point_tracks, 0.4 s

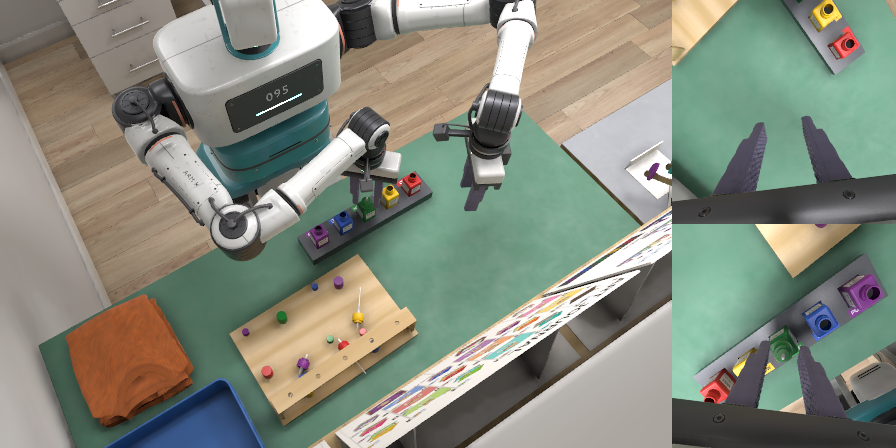R 68 -56 1244, 3 46 89, -98 -17 12, 36. L 271 -61 1131, 3 47 88, -3 -88 47, 45. Base. Camera 1178, -3 -47 -88
0: (366.4, 168.7, 1.137)
1: (377.6, 200.0, 1.240)
2: (353.2, 195.9, 1.247)
10: (480.1, 159.2, 1.026)
11: (465.8, 179.7, 1.147)
12: (470.5, 206.9, 1.116)
base: (0.000, 0.000, 0.000)

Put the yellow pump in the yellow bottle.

0: (359.1, 209.9, 1.089)
1: (373.8, 231.8, 1.197)
2: (350.2, 229.1, 1.204)
10: (494.4, 152.6, 1.038)
11: (478.8, 173.5, 1.159)
12: (483.8, 200.2, 1.128)
